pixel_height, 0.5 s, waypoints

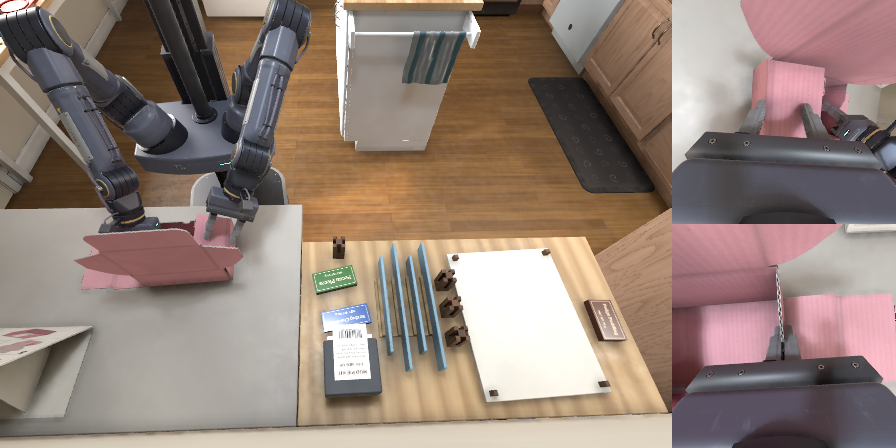R -489 813 366, 5 85 -52, -99 0 -10, 2. L -278 733 401, -43 75 -49, -85 -53 -7, 52. Base. Camera 839, 1 86 51, 100 -2 0

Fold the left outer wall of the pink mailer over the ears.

R146262021498499500498 L220244065508500453491 B500500500
